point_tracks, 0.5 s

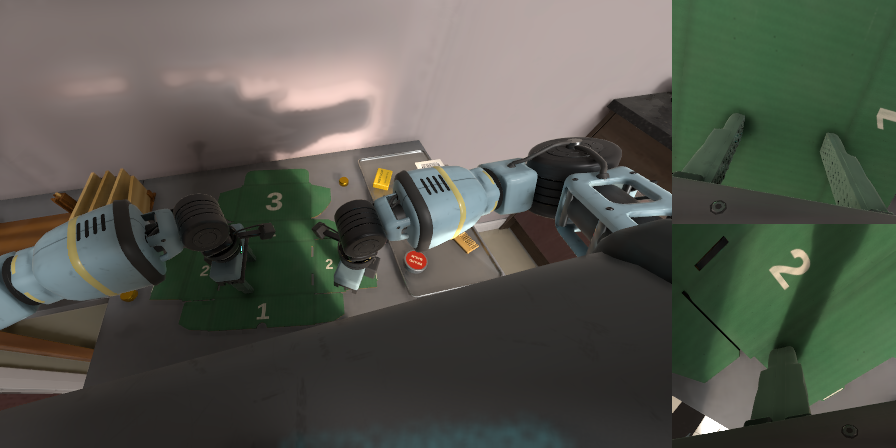R 38 126 568, 0 57 82, 38 -76 53, 0. L -200 113 576, 8 55 83, 10 82 -56, 67. Base. Head -14 56. Camera 1355, 0 -57 -82
0: (355.1, 253.8, 0.469)
1: (350.3, 282.6, 0.562)
2: (353.3, 274.9, 0.573)
10: (224.9, 247.2, 0.477)
11: (246.2, 290.2, 0.552)
12: (249.5, 255.1, 0.600)
base: (0.000, 0.000, 0.000)
head: (-0.251, 0.970)

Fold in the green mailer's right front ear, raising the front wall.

0: (356.9, 260.2, 0.450)
1: (352.3, 288.9, 0.544)
2: (355.2, 280.8, 0.554)
10: (226.4, 254.2, 0.476)
11: (248.6, 296.4, 0.551)
12: (250.7, 260.7, 0.600)
